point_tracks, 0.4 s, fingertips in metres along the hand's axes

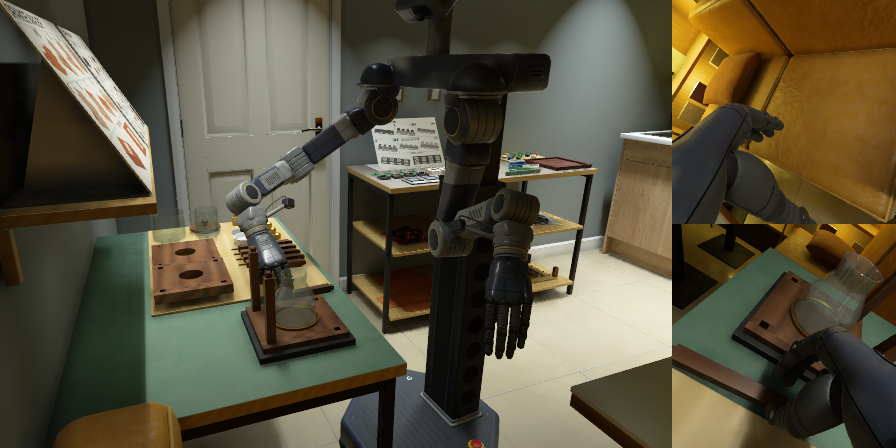R -128 152 1154, 19 90 39, 42 29 -86, 25, tips 15 27 125, 24 67 125, 6 67 125, -10 41 66, -21 39 59. L 288 198 868, 0 95 31, 32 -30 90, 96, tips 15 12 123, 21 -106 124, 4 -106 125, -13 -107 122, -28 -104 102. Base. Camera 547, 0 -95 -32
0: (270.5, 241.9, 1.106)
1: (279.3, 282.0, 1.173)
2: (285.3, 289.4, 1.134)
3 thumb: (0.015, 0.027, 0.125)
4 index: (0.024, 0.067, 0.125)
5 middle: (0.006, 0.067, 0.125)
6 ring: (-0.010, 0.041, 0.066)
7 little: (-0.021, 0.039, 0.059)
10: (499.9, 271.2, 0.830)
11: (493.4, 316.5, 0.920)
12: (491.7, 348.4, 0.816)
13 thumb: (0.015, 0.012, 0.123)
14 index: (0.021, -0.106, 0.124)
15 middle: (0.004, -0.106, 0.125)
16 ring: (-0.013, -0.107, 0.122)
17 little: (-0.028, -0.104, 0.102)
base: (0.000, 0.000, 0.000)

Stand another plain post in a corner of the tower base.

0: (270.5, 249.7, 1.112)
1: (279.3, 289.1, 1.178)
2: (285.2, 296.8, 1.140)
3 thumb: (0.015, 0.026, 0.125)
5 middle: (0.006, 0.066, 0.125)
6 ring: (-0.010, 0.041, 0.065)
10: (499.9, 271.1, 0.830)
11: (493.4, 316.4, 0.920)
12: (491.8, 348.2, 0.816)
